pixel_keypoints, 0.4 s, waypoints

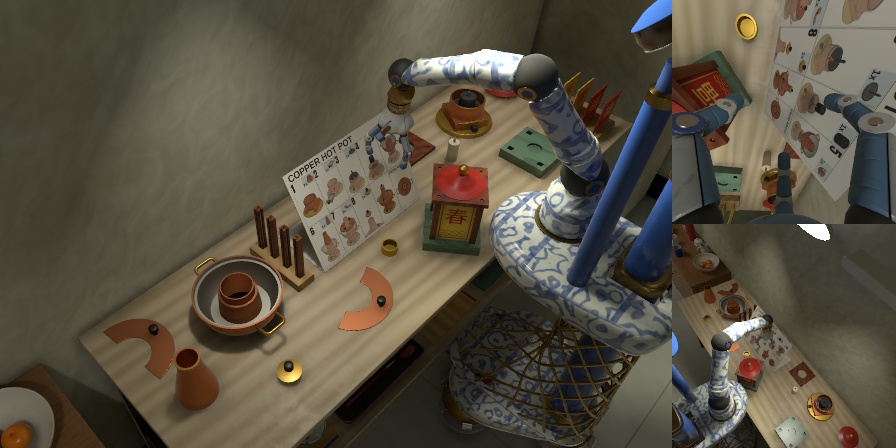R 152 -198 1669, -4 65 76, -47 -68 56, 100, tips 0 -58 146, 50 29 147, -50 29 147. Base. Camera 1339, 0 -68 -73

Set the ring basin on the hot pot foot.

R558340498565414496540372499t500500500i500500500m500500500 B500500500
